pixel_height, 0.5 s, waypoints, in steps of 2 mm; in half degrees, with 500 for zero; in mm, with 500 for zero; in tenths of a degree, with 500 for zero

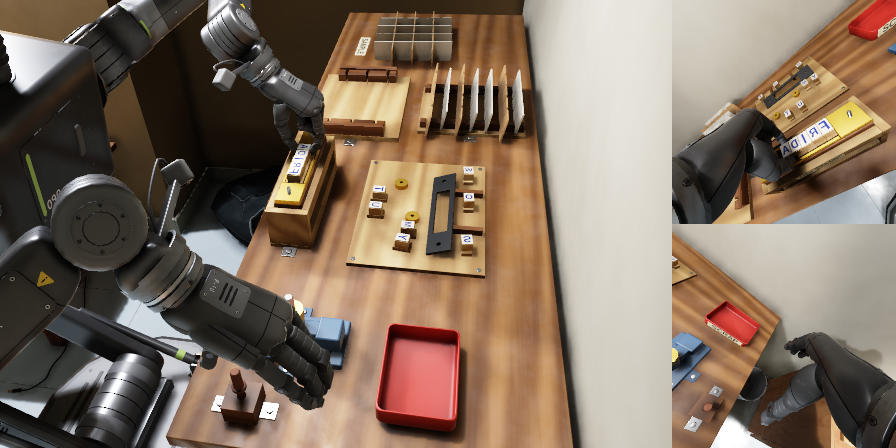R -101 488 347, 0 100 0, 98 0 -19, 96, tips 15 -12 123, 21 106 124, 4 106 125, -13 107 122, -28 104 102. L -90 569 862, -1 100 0, -98 -1 19, 7, tips 15 -32 124, 15 -64 125, 7 -45 63, -10 -43 55, -22 -42 50. Base. Camera 1480, -4 66 75, 100 6 0

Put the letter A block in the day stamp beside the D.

R263365496500500500500 L303146455500500500506t500504500i500496500m500500500r500500500l500500500 B500500500
